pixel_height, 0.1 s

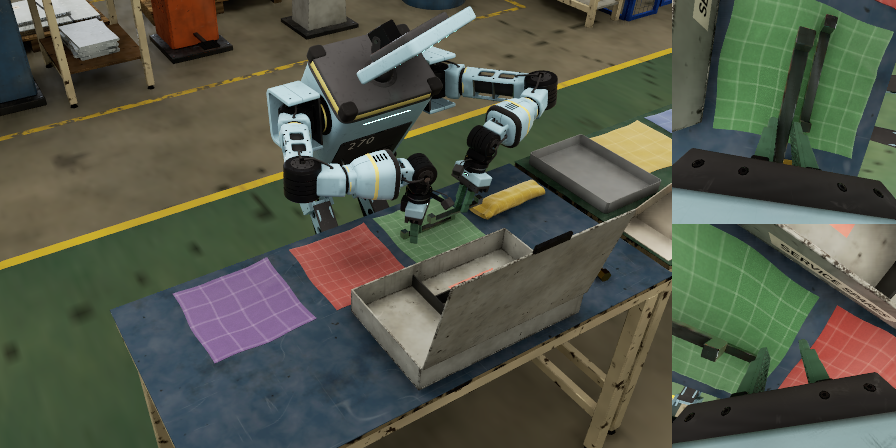R 211 1199 1529, 0 100 1, -31 1 -95, 41. L 355 1196 1655, -21 97 -13, -51 0 86, 19. Base. Camera 1272, -1 61 80, 100 1 0

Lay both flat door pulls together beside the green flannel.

R416236074500518500500 L456208069500500500481 B500500500
